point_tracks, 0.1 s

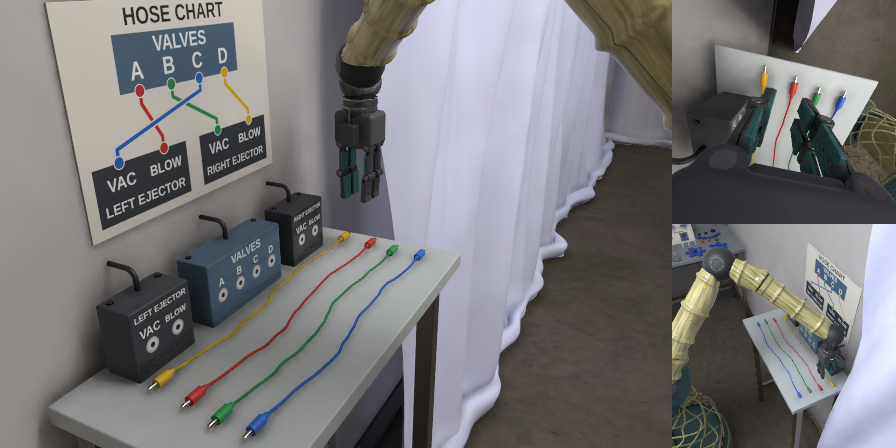R 45 -68 1112, 1 93 38, 84 20 -51, 32. Camera 1384, -2 -92 -38
0: (359.1, 124.6, 1.067)
1: (347.5, 184.9, 1.125)
2: (370.7, 189.4, 1.099)

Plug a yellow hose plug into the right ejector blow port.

0: (349.2, 139.1, 1.084)
1: (339.4, 197.1, 1.146)
2: (359.9, 202.9, 1.114)
